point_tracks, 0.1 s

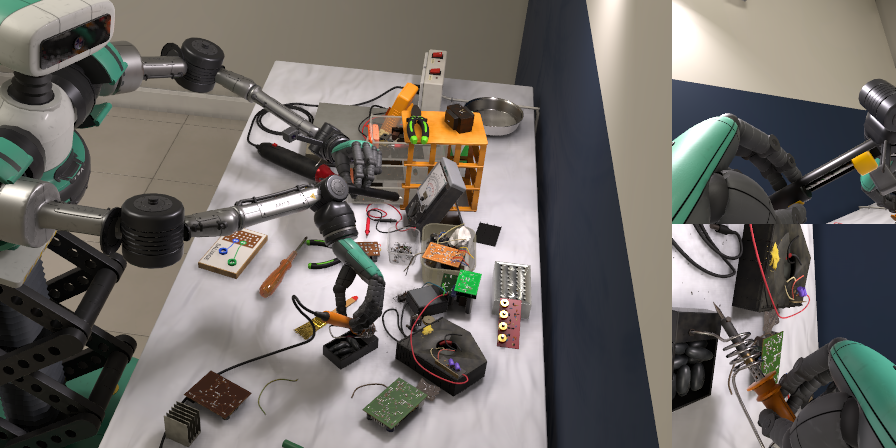R 21 166 1585, -32 93 -17, 95 32 -6, 10, tips 25 40 122, 21 68 127, 4 63 127, -13 56 122, -27 58 110. L 43 -72 1788, 13 83 -54, -50 53 69, 16, tips 15 -29 124, 24 -59 125, 6 -61 125, -10 -42 58, -22 -41 53. Base. Camera 1181, 4 -80 -59
0: (369.5, 254.1, 1.605)
1: (339.0, 317.2, 1.586)
2: (355.6, 322.9, 1.584)
3: (0.025, 0.040, 0.122)
4: (0.021, 0.068, 0.127)
5: (0.004, 0.063, 0.127)
6: (-0.013, 0.056, 0.122)
7: (-0.027, 0.058, 0.110)
10: (349.0, 136.9, 1.853)
11: (352.8, 190.6, 1.800)
12: (362.4, 180.2, 1.776)
13: (0.015, -0.029, 0.124)
14: (0.024, -0.059, 0.125)
15: (0.006, -0.061, 0.125)
16: (-0.010, -0.042, 0.058)
17: (-0.022, -0.041, 0.053)
base: (0.000, 0.000, 0.000)

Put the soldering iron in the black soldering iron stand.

0: (370.5, 254.4, 1.607)
1: (342.9, 318.4, 1.588)
2: (354.0, 322.2, 1.587)
3: (0.023, 0.058, 0.114)
4: (0.020, 0.052, 0.123)
5: (0.004, 0.062, 0.126)
6: (-0.013, 0.054, 0.121)
10: (348.9, 136.8, 1.853)
11: (354.6, 188.4, 1.795)
12: (360.3, 182.3, 1.781)
13: (0.016, -0.035, 0.123)
14: (0.024, -0.056, 0.124)
15: (0.006, -0.059, 0.124)
16: (-0.010, -0.042, 0.057)
